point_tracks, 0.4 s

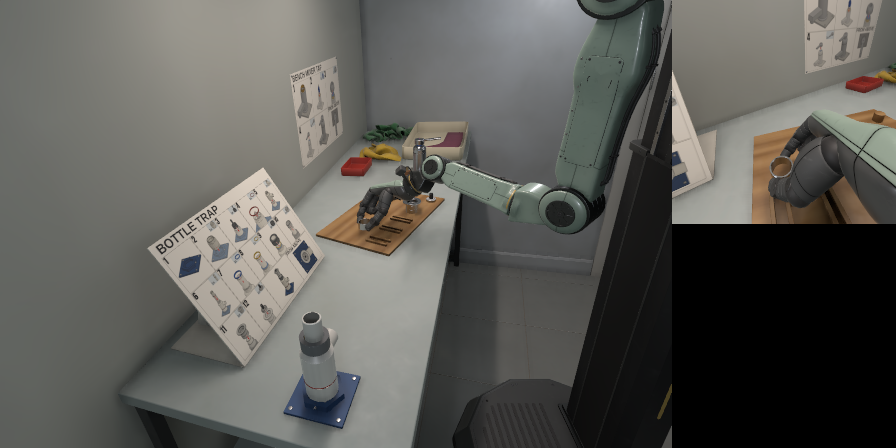R 87 -7 1199, -52 85 12, -43 -38 82, 19, tips 20 29 148, 20 82 150, 8 53 78, -13 50 70. Base. Camera 617, -10 -88 -47
0: (385.9, 186.2, 1.184)
1: (367.6, 223.3, 1.183)
2: (361.2, 218.3, 1.215)
3: (0.020, 0.029, 0.148)
4: (0.020, 0.082, 0.150)
5: (0.008, 0.053, 0.078)
6: (-0.013, 0.050, 0.070)
base: (0.000, 0.000, 0.000)

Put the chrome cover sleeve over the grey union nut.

0: (377.4, 188.0, 1.093)
1: (356.9, 227.5, 1.094)
2: (352.3, 224.1, 1.114)
3: (0.021, 0.046, 0.144)
4: (0.022, 0.065, 0.146)
5: (0.008, 0.054, 0.076)
6: (-0.013, 0.052, 0.067)
